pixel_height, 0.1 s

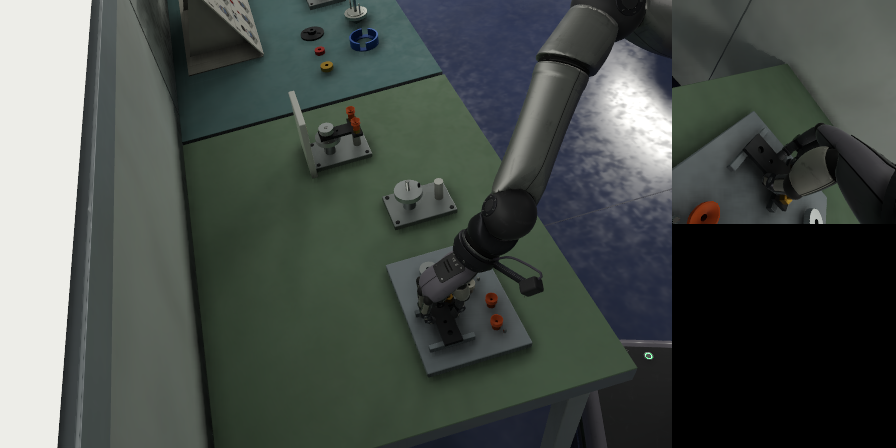R 45 784 499, 0 100 0, -97 0 -24, 13, tips 12 21 105, 13 57 106, 5 36 62, -8 34 55. Base. Camera 817, -11 74 66, 99 15 0

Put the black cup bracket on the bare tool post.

R442314033500500500487t504533485i506468485m500500498r500500498
